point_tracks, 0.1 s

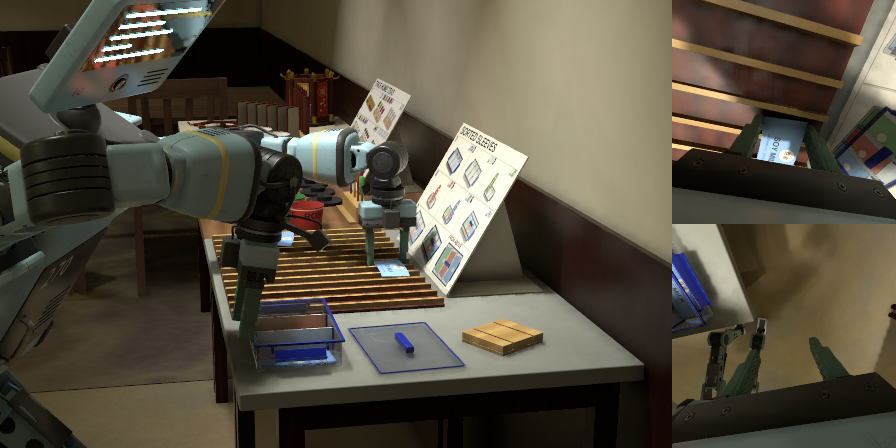R -128 134 1461, -18 96 20, 19 23 -95, 68. L 104 73 2160, 0 97 24, 98 -5 17, 56. Base. Camera 625, 0 -97 -25
0: (256.7, 236.7, 1.437)
1: (239.0, 310.3, 1.503)
2: (245.9, 330.5, 1.418)
10: (386.4, 201.7, 2.131)
11: (404.0, 257.9, 2.167)
12: (367.5, 259.8, 2.154)
base: (0.000, 0.000, 0.000)

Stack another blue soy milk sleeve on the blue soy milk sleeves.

0: (256.6, 236.5, 1.437)
1: (238.9, 310.1, 1.503)
2: (245.9, 330.4, 1.419)
10: (386.3, 190.8, 2.123)
11: (403.7, 247.5, 2.159)
12: (367.7, 249.2, 2.146)
